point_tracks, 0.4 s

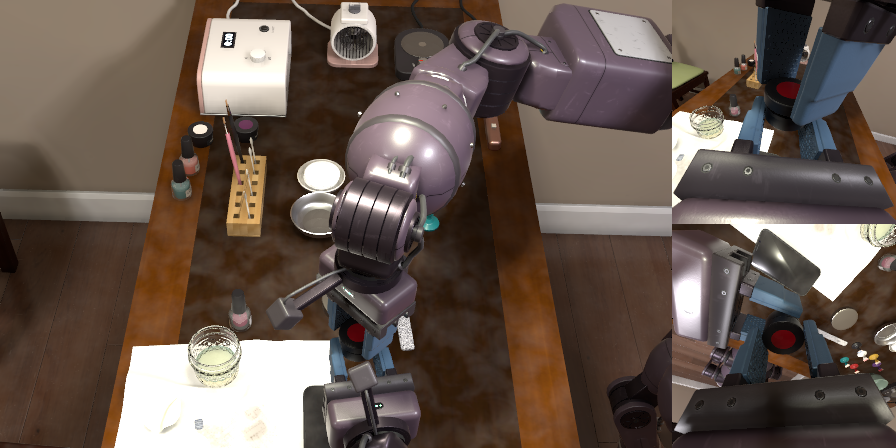R 27 113 998, -6 67 74, -69 -56 46, 41. L 24 145 1026, -17 -73 66, 98 -10 15, 38. Camera 1047, 2 -68 -73
0: (368.8, 255.8, 0.910)
1: (379.8, 344.1, 0.984)
2: (340.2, 309.8, 1.012)
10: (378.1, 447.3, 0.947)
11: (381.3, 349.0, 1.031)
12: (330.9, 355.2, 1.022)

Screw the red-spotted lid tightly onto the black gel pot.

0: (366.3, 257.8, 0.911)
1: (377.4, 342.6, 0.988)
2: (344.1, 314.4, 1.012)
10: (378.4, 446.6, 0.948)
11: (377.7, 349.1, 1.031)
12: (335.7, 354.1, 1.024)
